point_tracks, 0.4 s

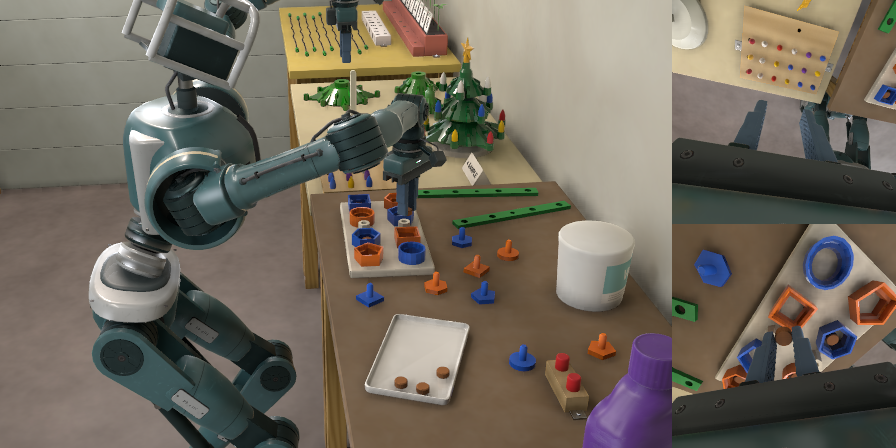R 146 -35 1793, 2 90 44, -62 36 -70, 20. L 23 -412 2123, 1 89 45, 9 45 -89, 40. Base. Camera 862, -1 -89 -45
0: (407.3, 151.4, 1.739)
1: (411.5, 202.5, 1.807)
2: (400.5, 209.2, 1.779)
10: (344.2, 4.3, 2.069)
11: (345.6, 57.3, 2.096)
12: (343.2, 50.5, 2.150)
base: (0.000, 0.000, 0.000)

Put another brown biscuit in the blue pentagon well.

0: (402.3, 146.1, 1.817)
1: (406.1, 195.0, 1.885)
2: (396.4, 201.6, 1.857)
10: (344.3, 4.3, 2.069)
11: (345.7, 57.4, 2.096)
12: (343.3, 50.6, 2.150)
